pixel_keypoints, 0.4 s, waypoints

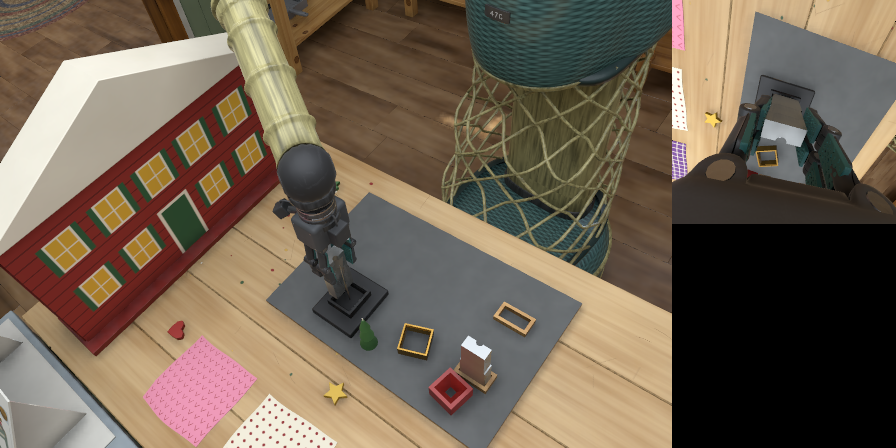R -5 66 1037, 17 61 77, 64 -66 39, 43. Base. Camera 992, -17 -61 -78

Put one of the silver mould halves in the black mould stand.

R488497502490574503509543500 B500500500
